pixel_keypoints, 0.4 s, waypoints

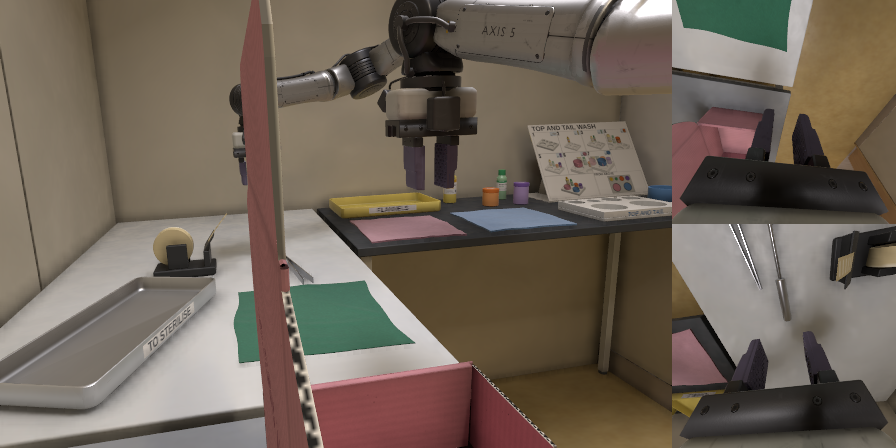R -178 -103 1088, 4 98 21, -97 9 -23, 45. L 114 -56 585, 3 98 21, 98 -7 19, 26. Base. Camera 313, -3 -98 -21

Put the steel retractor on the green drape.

R420413518437488518409492518 L593397535608538533574543534
